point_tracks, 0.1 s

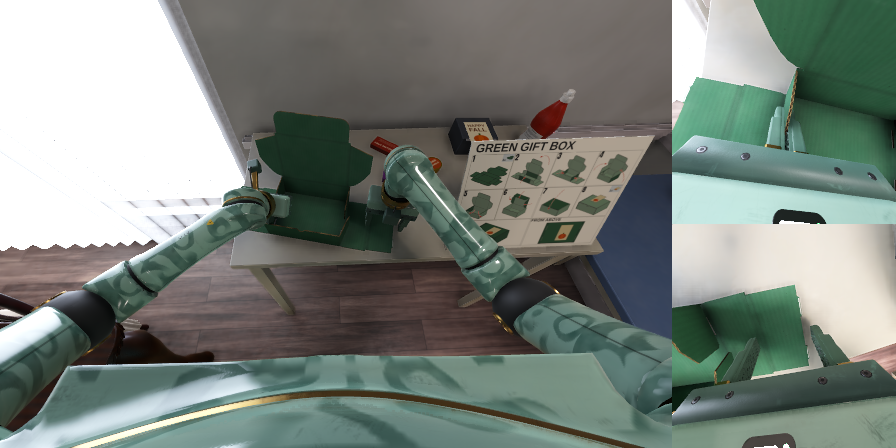R 123 -2 643, -3 46 89, 98 19 -7, 72. L -152 -68 690, 12 -20 97, 98 16 -8, 2. Base. Camera 584, 0 -50 -87
0: (394.8, 196.2, 0.536)
1: (365.6, 219.0, 0.646)
2: (401.6, 225.8, 0.640)
10: (261.4, 203.6, 0.574)
11: (282.9, 198.7, 0.690)
12: (275.1, 197.5, 0.691)
base: (0.000, 0.000, 0.000)

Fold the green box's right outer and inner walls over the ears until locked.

0: (394.2, 195.9, 0.538)
1: (365.3, 218.7, 0.648)
2: (401.2, 225.5, 0.642)
10: (262.2, 209.0, 0.588)
11: (282.4, 202.6, 0.703)
12: (275.4, 201.5, 0.705)
